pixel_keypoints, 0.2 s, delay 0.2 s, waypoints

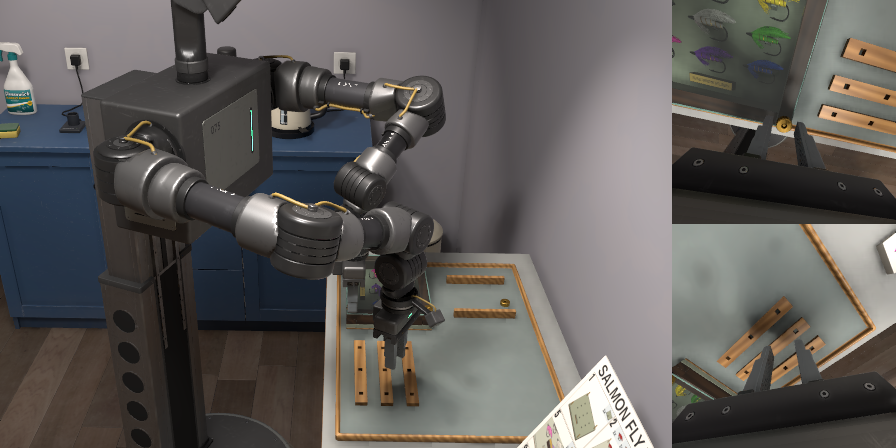R 114 256 1480, -1 87 48, -50 41 -76, 31. L 35 170 1676, -2 88 48, 1 48 -88, 31. Base. Camera 1850, 1 -88 -48

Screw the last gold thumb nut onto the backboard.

R561620500563685500552707500 L528534499530615498522594500 B500500500
